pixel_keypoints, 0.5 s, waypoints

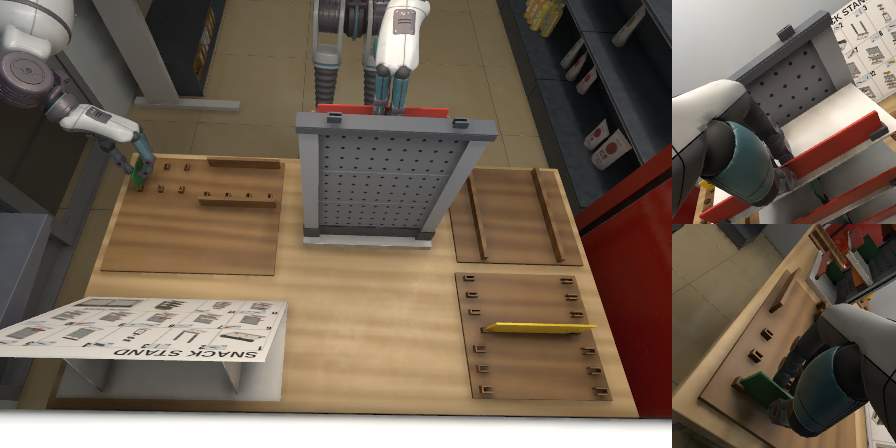R -477 -135 861, -1 68 73, 100 0 1, 15, tips 22 40 153, 30 76 155, 6 76 155. L 86 -212 661, -5 60 80, 3 -80 61, 0, tips 21 -48 153, 29 -67 154, 5 -67 154. Base. Camera 1639, 4 -46 -89

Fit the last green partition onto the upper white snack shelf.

R279349505295415504306415504t500500500i500500500m500500500 L556232508545324507546334507t500482493i500510496m500505498 B500500500
